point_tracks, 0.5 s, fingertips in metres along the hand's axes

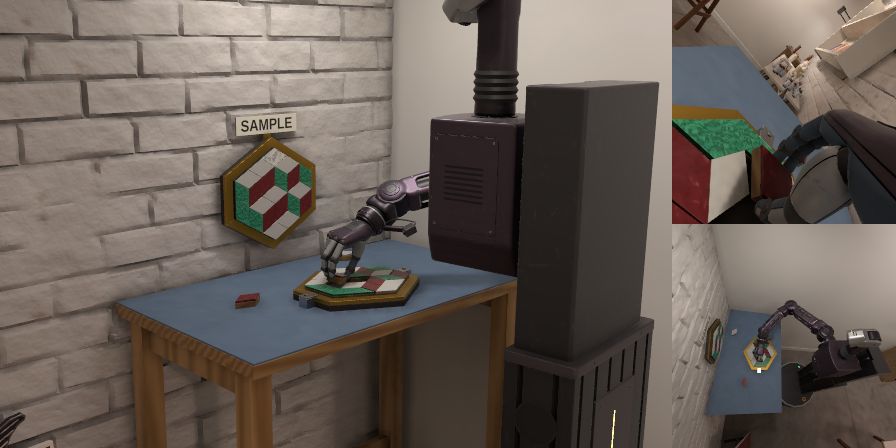R 3 100 1644, -33 94 8, -69 -18 -70, 32, tips 13 15 105, 20 59 106, 5 60 105, -8 35 49, -18 34 45. Base. Camera 494, 0 -98 -21
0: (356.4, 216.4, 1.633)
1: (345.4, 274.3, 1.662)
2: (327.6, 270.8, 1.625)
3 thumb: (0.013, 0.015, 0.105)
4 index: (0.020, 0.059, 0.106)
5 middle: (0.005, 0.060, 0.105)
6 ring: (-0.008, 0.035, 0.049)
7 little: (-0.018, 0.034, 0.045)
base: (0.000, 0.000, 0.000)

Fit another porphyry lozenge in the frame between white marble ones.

0: (355.4, 223.3, 1.637)
1: (342.5, 280.7, 1.660)
2: (329.6, 278.4, 1.634)
3 thumb: (0.013, 0.020, 0.104)
4 index: (0.020, 0.056, 0.105)
5 middle: (0.005, 0.056, 0.105)
